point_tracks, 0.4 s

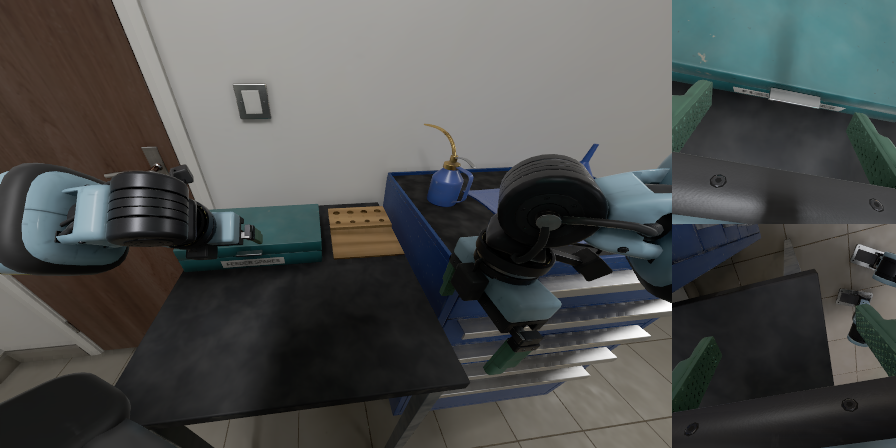R 197 146 333, 0 81 58, 10 58 -81, 110. L -218 33 453, -5 22 97, 100 -5 7, 110. Base. Head 20 36. Camera 417, 0 -81 -58
0: (502.1, 264.0, 0.263)
1: (445.4, 285.8, 0.386)
2: (497.2, 369.3, 0.281)
10: (194.3, 226.9, 0.336)
11: (260.0, 237.2, 0.458)
12: (194.0, 241.0, 0.449)
base: (0.000, 0.000, 0.000)
head: (0.351, 0.620)

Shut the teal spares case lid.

0: (501.8, 264.1, 0.263)
1: (445.2, 285.9, 0.386)
2: (497.0, 369.4, 0.281)
10: (168.0, 189.0, 0.305)
11: (245.3, 222.0, 0.419)
12: (172.7, 225.5, 0.410)
